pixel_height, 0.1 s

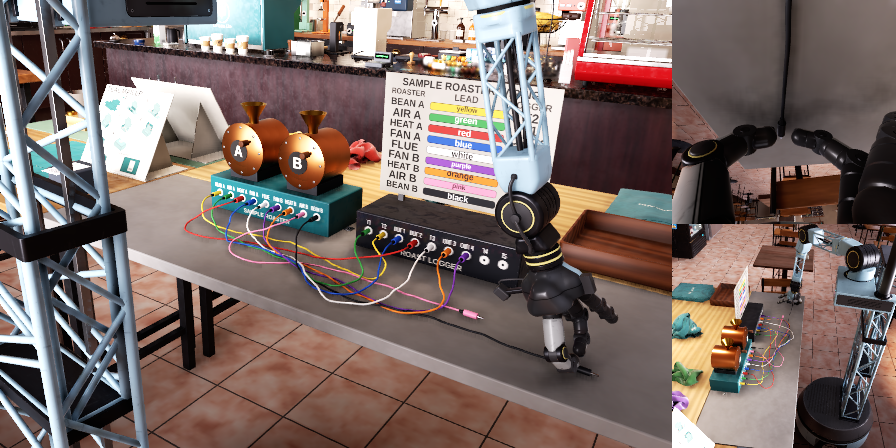R 424 564 853, 38 91 -18, 58 -9 81, 17, tips 0 -21 158, 30 125 157, 0 19 160, -30 125 157. Base. Camera 586, 1 36 93, 100 -3 0

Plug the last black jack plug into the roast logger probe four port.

R576365010500500499499t500500500i500500500m500500501r500501499 B500500500
